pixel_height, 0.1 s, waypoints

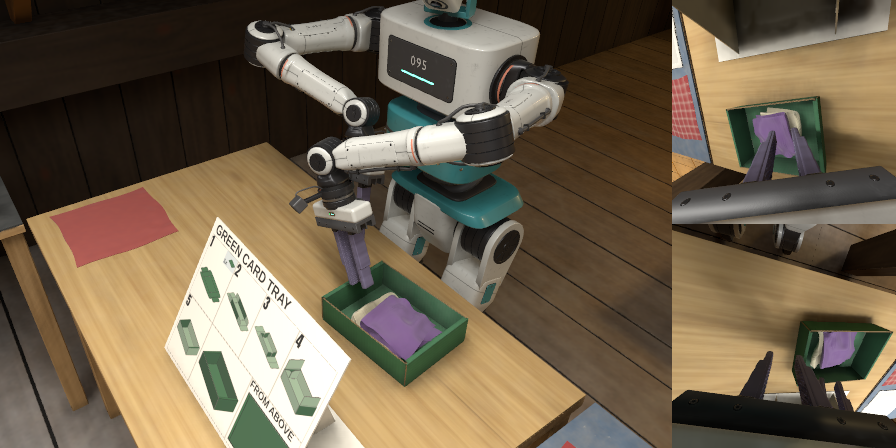R 33 796 1054, -7 93 -35, 61 -24 -75, 40. L 48 803 906, 25 93 -28, -61 38 70, 28. Base. Camera 920, 0 59 81, 100 0 0

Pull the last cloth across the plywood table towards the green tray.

R333221123505502504500 L359278117500500500500 B500500500
